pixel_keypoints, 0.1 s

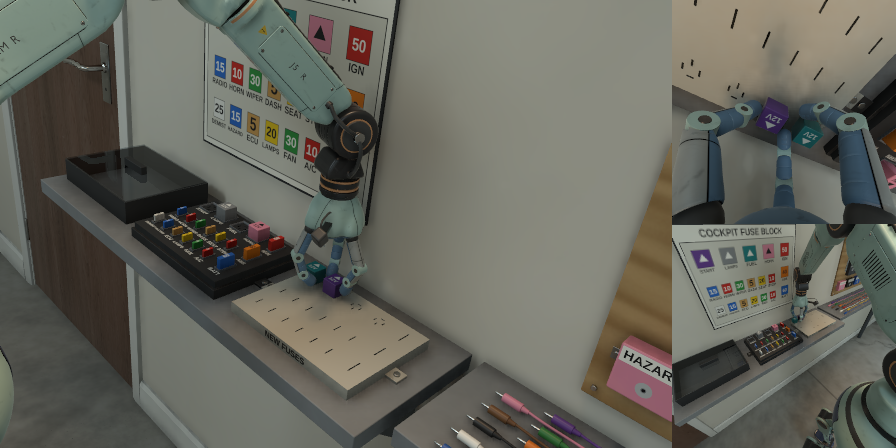R -12 86 985, -11 89 44, -70 -38 60, 41, tips 0 -37 146, 24 14 146, -17 10 147. Base. Camera 552, 11 -89 -44

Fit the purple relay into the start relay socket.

R499478500504588502480566499t500500500i501500500m504497500 B500500500
